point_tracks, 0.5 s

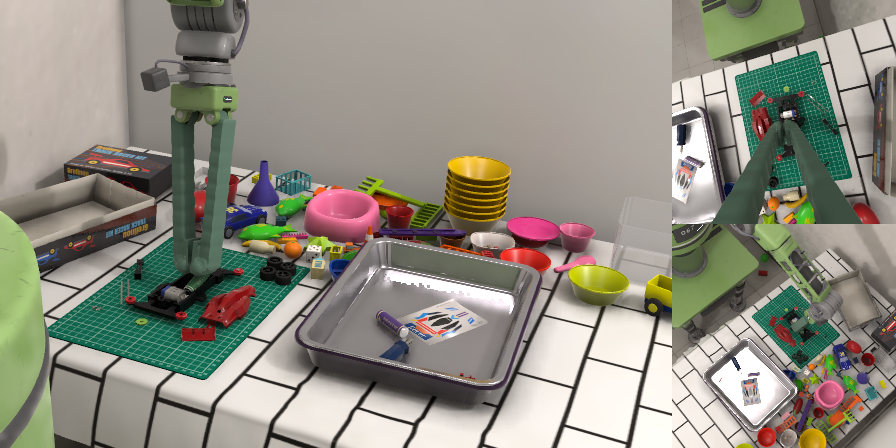R -176 43 1206, -6 99 14, -89 -12 45, 0. Camera 602, 5 -91 -42
0: (200.4, 162.5, 1.189)
1: (202.8, 257.7, 1.202)
2: (189.9, 255.5, 1.211)

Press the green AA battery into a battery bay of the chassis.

0: (204.7, 172.0, 1.200)
1: (207.0, 266.2, 1.213)
2: (194.2, 264.0, 1.222)
